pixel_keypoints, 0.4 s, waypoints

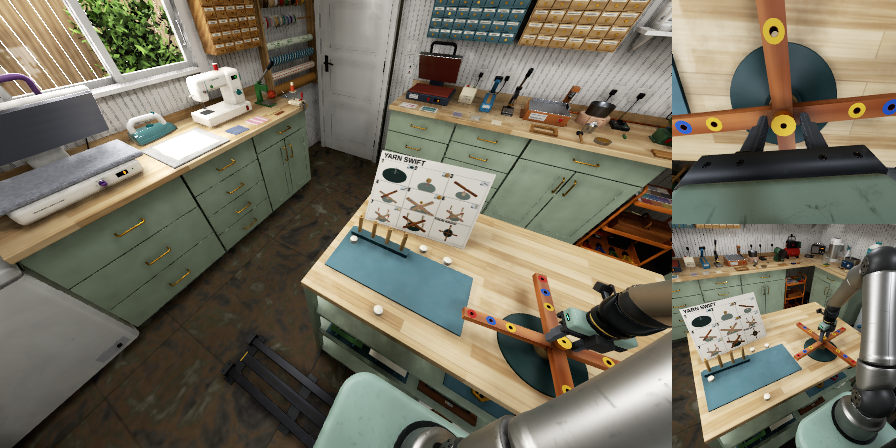R 590 305 581, 0 69 73, 92 29 -28, 46. Base. Camera 727, 0 -68 -73

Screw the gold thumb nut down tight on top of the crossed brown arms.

R764649500718684467732664534 B500500500
